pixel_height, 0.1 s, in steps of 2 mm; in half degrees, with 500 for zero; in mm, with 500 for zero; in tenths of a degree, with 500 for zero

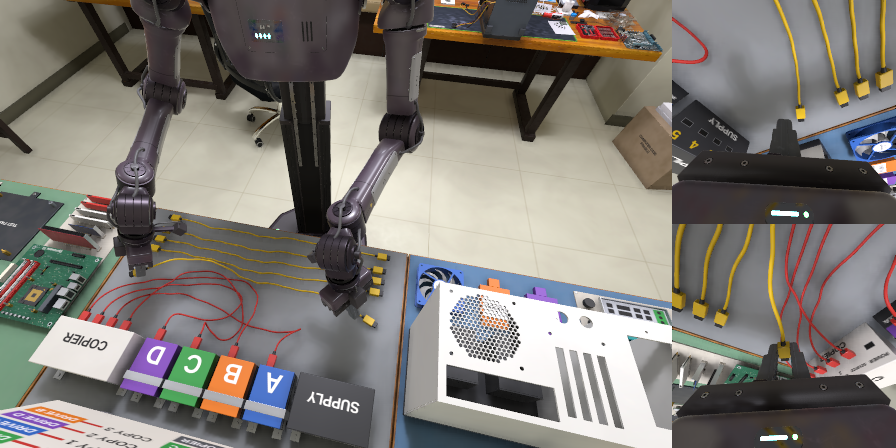R -486 705 360, -35 92 -17, 44 0 -90, 17. L 47 711 250, 20 96 -22, 74 0 67, 0. Base. Camera 1540, 1 82 58, 100 -1 0

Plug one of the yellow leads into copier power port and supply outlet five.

R139267417500500500483 L362312405500482500526
